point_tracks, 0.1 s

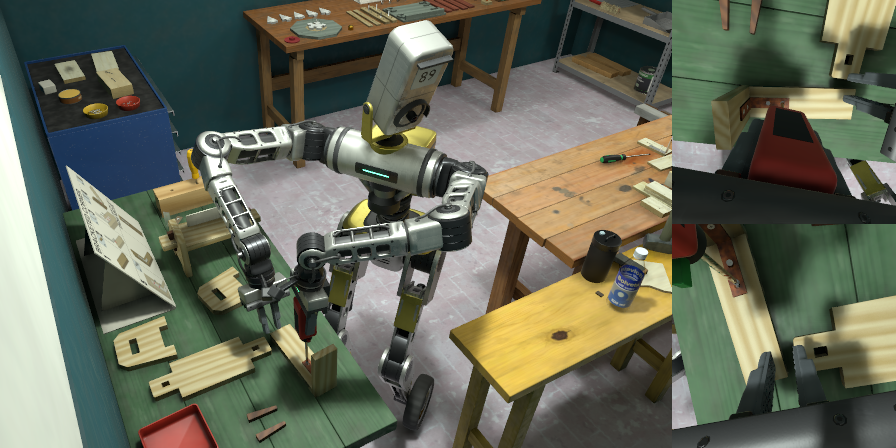R -158 249 1416, 14 91 39, -86 31 -40, 20. L -68 221 1309, -9 79 60, -39 -58 71, 42. Base. Camera 1988, 1 -78 -63
0: (261.1, 281.9, 1.370)
1: (277.9, 321.5, 1.424)
2: (263.1, 327.7, 1.408)
10: (308.1, 281.8, 1.237)
11: (300.0, 311.1, 1.331)
12: (309.7, 330.3, 1.287)
base: (0.000, 0.000, 0.000)

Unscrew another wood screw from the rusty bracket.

0: (261.1, 282.0, 1.370)
1: (277.9, 321.6, 1.425)
2: (263.0, 327.8, 1.408)
10: (306.9, 279.6, 1.232)
11: (299.3, 310.9, 1.322)
12: (307.4, 327.0, 1.285)
